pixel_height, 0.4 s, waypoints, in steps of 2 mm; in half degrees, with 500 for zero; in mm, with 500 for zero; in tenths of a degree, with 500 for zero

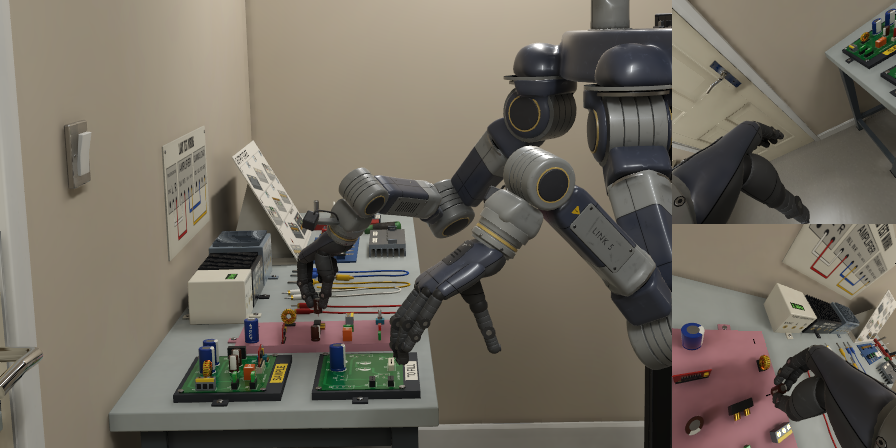R -49 478 2006, 0 100 0, -68 0 74, 8, tips 15 35 124, 24 58 125, 6 58 125, -10 43 56, -22 42 51. L 124 383 1336, 0 100 0, 99 0 13, 96, tips 15 12 123, 21 -106 124, 4 -106 125, -13 -107 122, -28 -104 102. Base. Camera 1339, -1 17 99, 100 3 0

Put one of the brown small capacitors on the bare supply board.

R319294437500483500492t501511497i499494498m501495498r500500500l500500500 L446347478500500500500 B500500500
